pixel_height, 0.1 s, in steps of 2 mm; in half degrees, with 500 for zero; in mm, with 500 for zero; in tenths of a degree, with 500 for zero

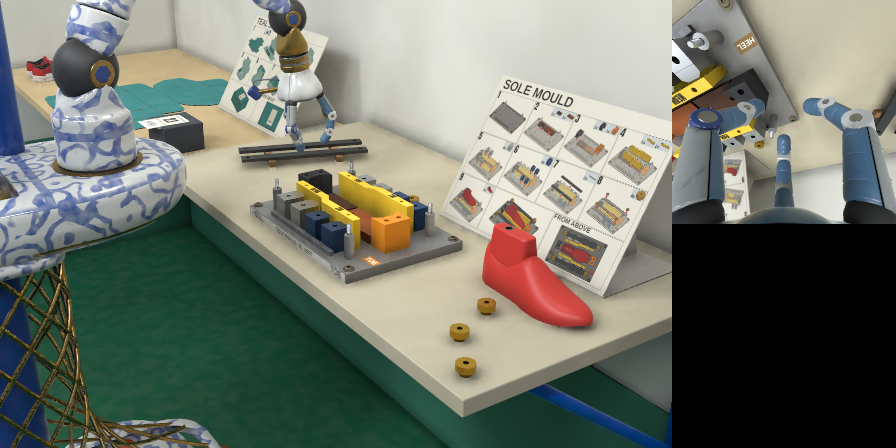R -67 537 1680, 13 99 1, 40 -6 91, 50, tips 0 -33 146, 29 16 147, -29 16 147. Base. Camera 1487, -1 40 92, 100 1 0

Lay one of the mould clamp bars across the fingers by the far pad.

R305130475495481502501t500500500i500500500m500499500 B500500500
